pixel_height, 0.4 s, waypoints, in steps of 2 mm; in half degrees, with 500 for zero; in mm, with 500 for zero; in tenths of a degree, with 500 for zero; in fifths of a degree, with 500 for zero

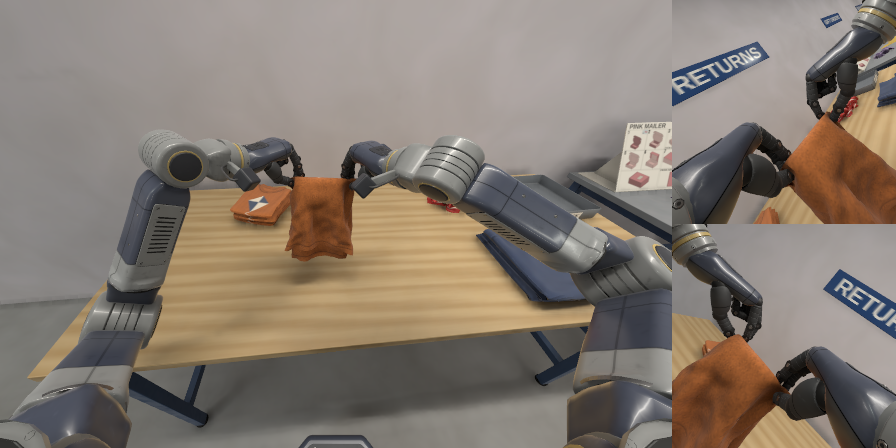R 35 252 444, -25 85 47, -40 -53 75, 2, tips 16 38 124, 27 56 126, 8 55 128, -10 43 56, -22 42 51. L -91 252 455, 32 85 41, -52 52 -67, 1, tips 15 -37 124, 25 -54 126, 6 -53 126, -10 -43 56, -22 -42 51. Base. Head 0 40. Camera 1385, 0 65 76, 100 0 0

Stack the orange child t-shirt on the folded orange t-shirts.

R350180566500500500498t505541477i493478490m496474483r500500500l501499500 L294178567500500500499t506459477i493524488m499521486r500500500l501501501 B513611509
